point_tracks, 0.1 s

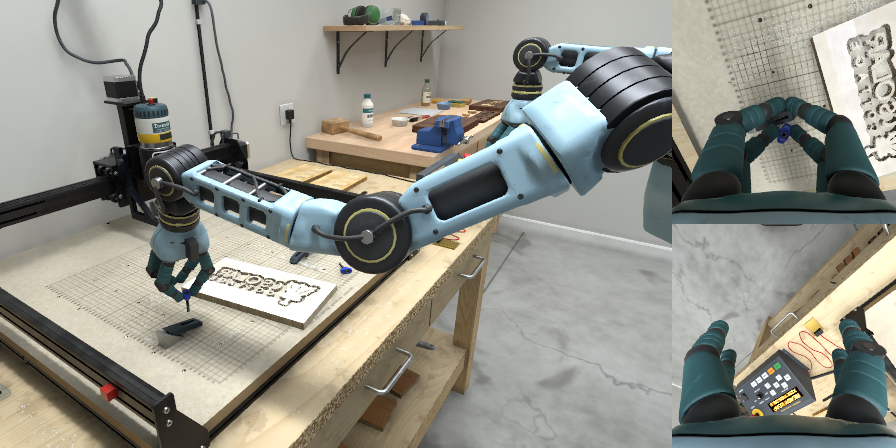R 404 -145 1002, 1 92 40, -98 9 -18, 112, tips 19 -66 131, 19 66 131, -19 66 131, -19 -66 131. L -265 104 761, -18 81 56, 74 -27 62, 0, tips 19 8 129, 19 -6 128, -19 -12 131, -19 13 131. Camera 481, 0 -92 -40
0: (523.6, 103.8, 0.954)
1: (541.3, 156.8, 1.014)
2: (487.9, 160.3, 0.991)
3: (0.019, -0.066, 0.131)
4: (0.019, 0.066, 0.131)
5: (-0.019, 0.066, 0.131)
6: (-0.019, -0.066, 0.131)
10: (178.7, 227.7, 0.694)
11: (185.4, 282.2, 0.767)
12: (174.2, 286.3, 0.755)
13: (0.019, 0.008, 0.129)
14: (0.019, -0.006, 0.128)
15: (-0.019, -0.012, 0.131)
16: (-0.019, 0.013, 0.131)

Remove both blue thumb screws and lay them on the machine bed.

0: (523.7, 103.8, 0.954)
1: (541.3, 156.8, 1.014)
2: (488.0, 160.2, 0.991)
10: (186.6, 231.7, 0.686)
11: (190.5, 283.3, 0.764)
12: (179.4, 287.5, 0.752)
13: (0.019, 0.007, 0.129)
14: (0.019, -0.004, 0.128)
15: (-0.019, -0.002, 0.127)
16: (-0.019, 0.002, 0.127)
